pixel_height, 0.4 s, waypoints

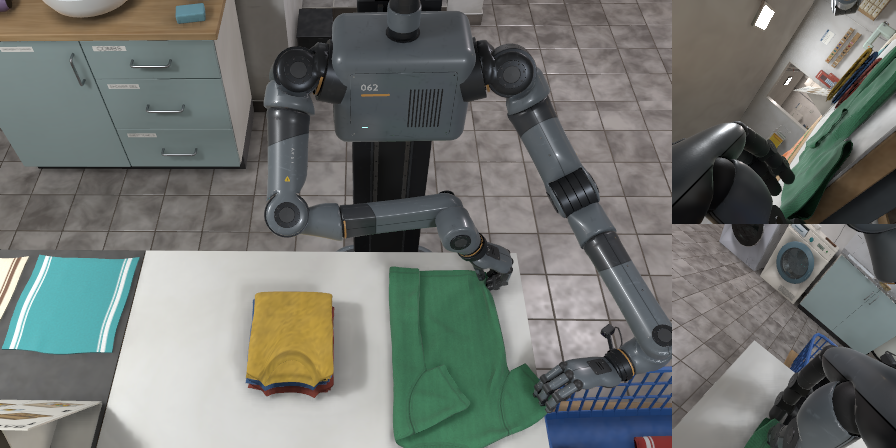R 311 1268 804, -4 100 0, 100 4 -2, 1, tips 17 36 123, 24 55 125, 6 52 125, -13 50 122. L 394 1266 511, -59 73 -34, 74 66 12, 33, tips 17 -20 124, 26 -70 125, 6 -69 125, -15 -71 121. Base. Camera 1284, -2 80 60, 100 3 0

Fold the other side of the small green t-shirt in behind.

R486275016500500500499t501510497i499491498m500494499r500498499 L551394023500500500484t500492500i499510500m500510500r500508500 B500500500
